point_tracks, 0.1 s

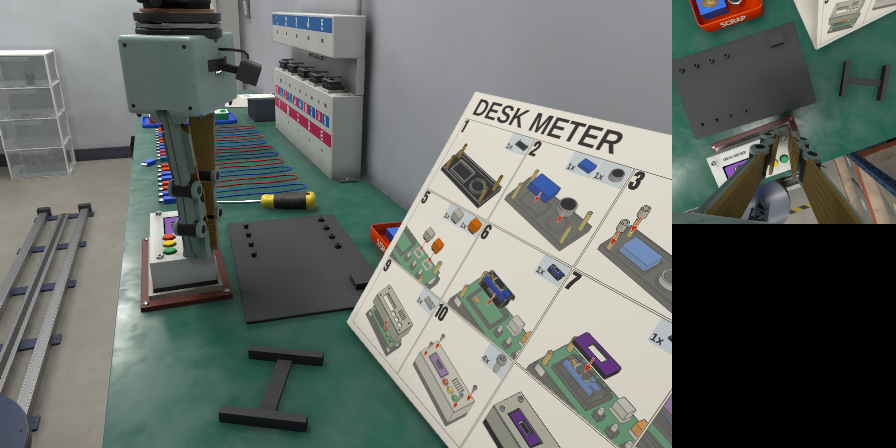R -171 15 632, -1 92 40, -16 39 -91, 18. Base. Camera 346, 1 -92 -40
0: (190.4, 141.9, 0.584)
1: (206.0, 228.9, 0.649)
2: (193.7, 241.2, 0.614)
base: (0.000, 0.000, 0.000)

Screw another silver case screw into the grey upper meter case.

0: (190.9, 142.9, 0.584)
1: (201.3, 229.7, 0.649)
2: (199.5, 242.2, 0.614)
